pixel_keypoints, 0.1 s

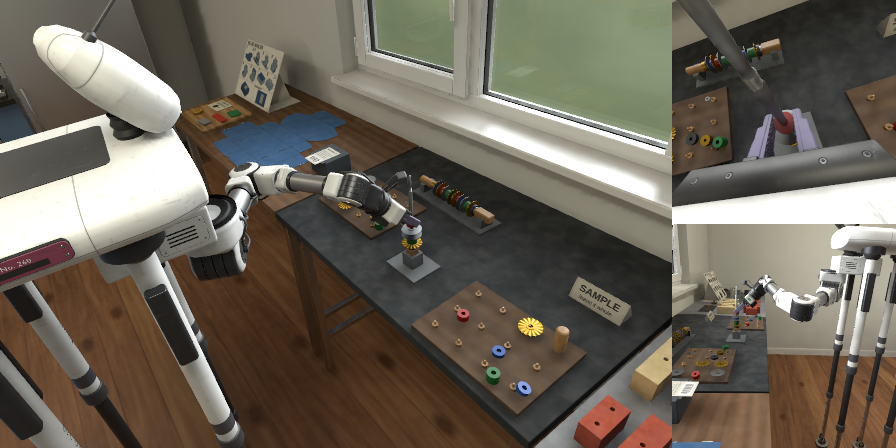R 197 -12 1241, 70 30 65, 48 47 -74, 25. Base. Camera 902, -13 -80 -58

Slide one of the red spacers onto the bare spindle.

R546475504569491501578501506 B500500500
